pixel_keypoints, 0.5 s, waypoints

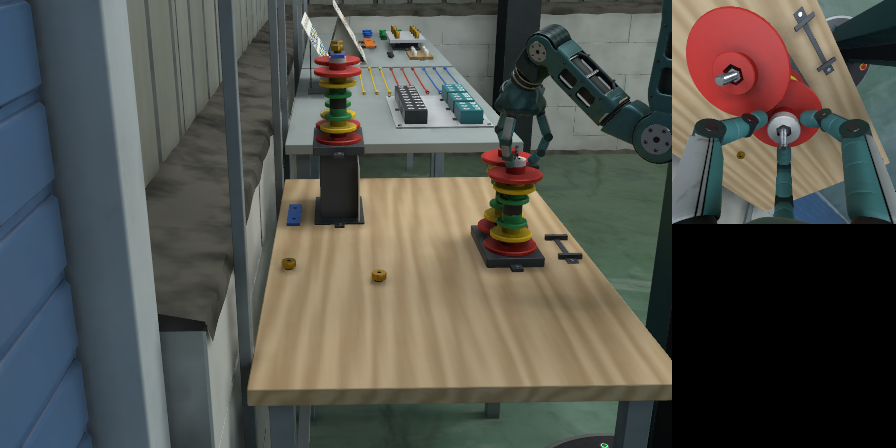R 368 -137 1604, 1 94 34, 42 31 -85, 45, tips 0 -31 152, 26 15 152, -27 15 152. Base. Camera 650, -1 -94 -35

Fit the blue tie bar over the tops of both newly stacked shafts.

R684290494669373496690384492t500497500i503501500m498501500 B500500500
